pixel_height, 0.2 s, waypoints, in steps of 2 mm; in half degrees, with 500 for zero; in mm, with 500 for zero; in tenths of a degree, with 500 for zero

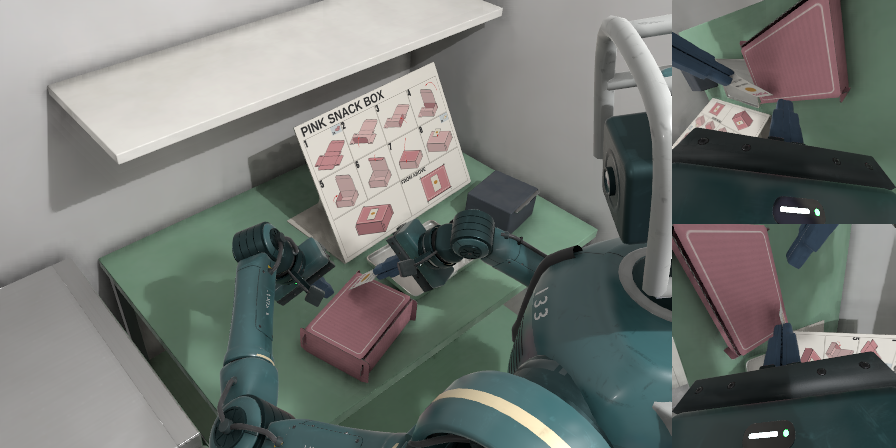R 80 790 812, -61 71 35, -59 -70 40, 0. L -21 804 779, 46 81 36, -78 56 -26, 0. Base. Camera 1727, 0 64 77, 100 0 0

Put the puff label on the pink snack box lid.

R367287465500500500499 L324289461500500500501 B500500500
